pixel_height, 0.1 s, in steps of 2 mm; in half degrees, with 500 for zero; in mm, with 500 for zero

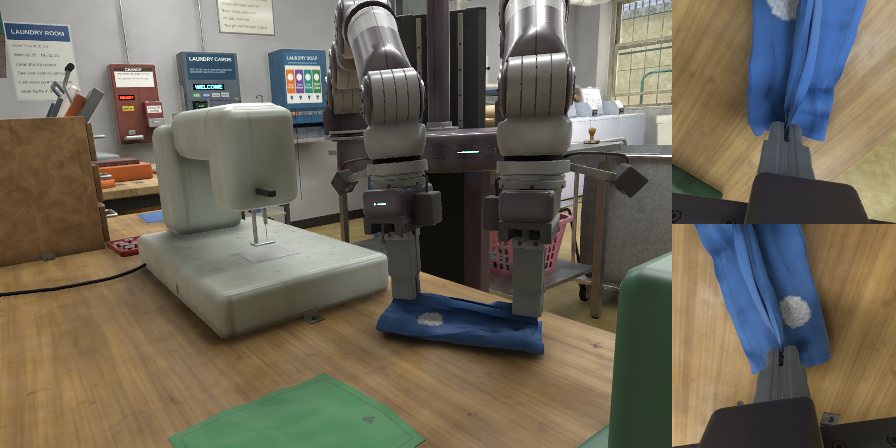R 73 201 548, 4 100 -8, -54 -5 -84, 2. L 195 202 483, -3 100 -7, 48 8 87, 2. Camera 1029, -1 21 98, 100 6 0

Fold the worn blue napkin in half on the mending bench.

R395277424489500500502 L524290425489500504502
